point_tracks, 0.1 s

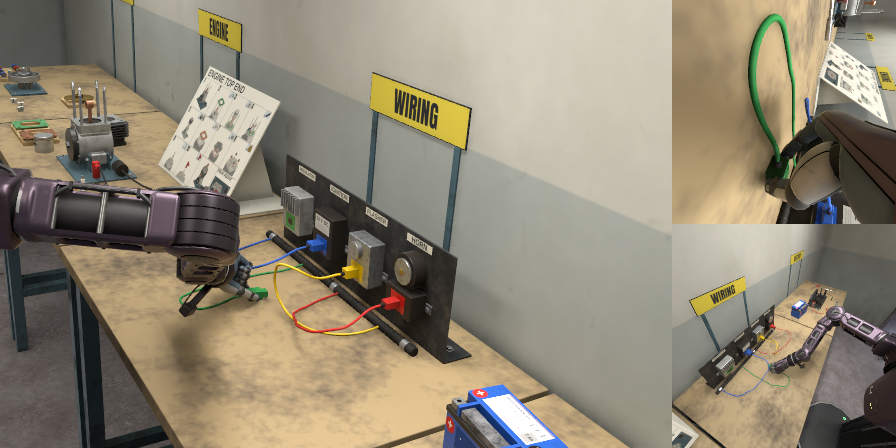R -156 128 1476, 66 52 54, -40 -36 84, 7, tips 12 26 104, 13 53 105, 5 37 57, -8 33 52, -17 33 47. Base. Camera 1468, 6 -93 -37
0: (201.4, 260.3, 1.412)
1: (252.7, 295.7, 1.465)
2: (248.2, 289.4, 1.487)
3: (0.012, 0.026, 0.104)
4: (0.013, 0.053, 0.105)
5: (0.005, 0.037, 0.057)
6: (-0.008, 0.033, 0.052)
7: (-0.017, 0.033, 0.047)
base: (0.000, 0.000, 0.000)

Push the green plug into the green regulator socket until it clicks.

0: (198.6, 248.6, 1.400)
1: (249.8, 283.9, 1.456)
2: (246.5, 279.3, 1.473)
3: (0.017, 0.058, 0.087)
4: (0.020, 0.021, 0.086)
5: (0.005, 0.037, 0.055)
6: (-0.008, 0.034, 0.051)
7: (-0.017, 0.033, 0.046)
